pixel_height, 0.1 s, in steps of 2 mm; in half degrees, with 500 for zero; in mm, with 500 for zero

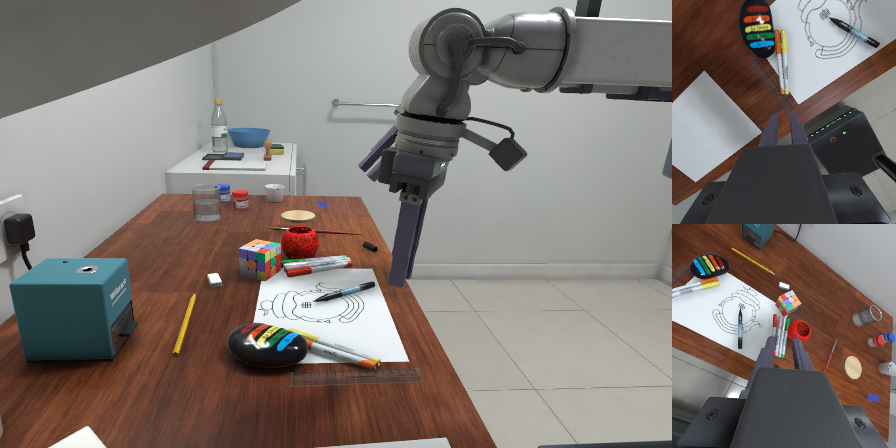R 66 139 755, -66 74 -5, -41 -30 86, 25. L 82 199 452, -9 100 4, 43 0 90, 16. Camera 1089, 1 31 95, 100 -4 0

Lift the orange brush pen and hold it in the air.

R368183461 L399292431500500500500
